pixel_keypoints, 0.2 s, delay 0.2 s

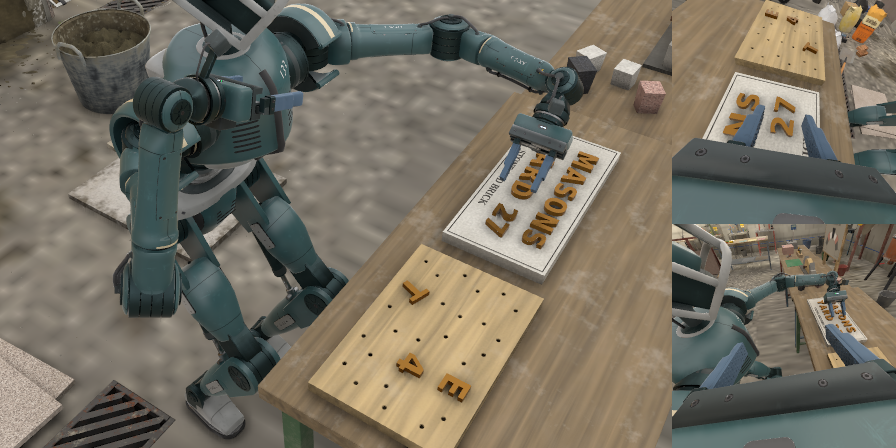R -109 -205 1151, 57 -23 79, 82 30 -50, 110. L 356 -85 1452, -45 89 -10, -84 -38 39, 53. Base. Camera 1020, 1 -72 -69

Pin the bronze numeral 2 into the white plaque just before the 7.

R374311500 L733302486689374487725394487 B500500500
